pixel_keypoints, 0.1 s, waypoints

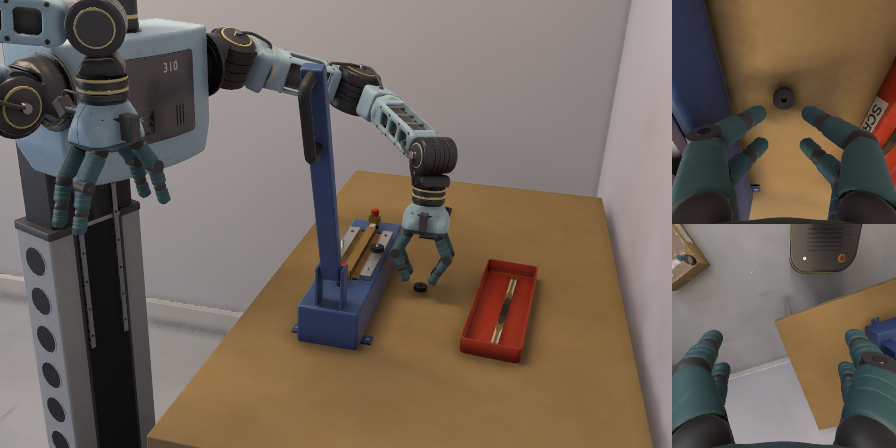R -279 -24 914, -3 92 38, 57 -30 77, 112, tips 19 -66 131, 19 66 131, -19 66 131, -19 -66 131. L 157 90 1348, -7 96 27, 97 13 -23, 32, tips 19 24 131, 19 -24 131, -19 -24 131, -19 25 131. Base. Camera 640, 3 -92 -38

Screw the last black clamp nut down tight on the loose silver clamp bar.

R269330500 L588486505598582504567576505t500500500i500500500m500500500r500500500 B500500500
